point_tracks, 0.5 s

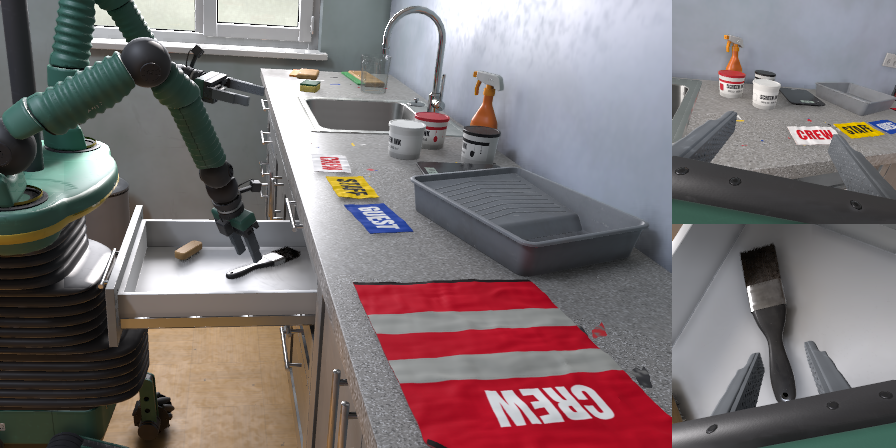R -223 74 1613, 19 73 65, 76 31 -57, 50. L -221 -340 1676, 96 26 -13, -23 40 -89, 110. Base. Camera 752, 7 -92 -38
0: (233.6, 217.2, 1.534)
1: (238.4, 247.3, 1.633)
2: (257.0, 256.7, 1.593)
10: (209.3, 84.1, 1.691)
11: (242.7, 100.1, 1.618)
12: (259.7, 89.4, 1.733)
base: (0.000, 0.000, 0.000)

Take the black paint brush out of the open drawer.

0: (236.9, 220.2, 1.559)
1: (240.4, 251.7, 1.653)
2: (258.9, 260.5, 1.612)
10: (209.3, 84.1, 1.691)
11: (242.7, 100.1, 1.618)
12: (259.6, 89.3, 1.733)
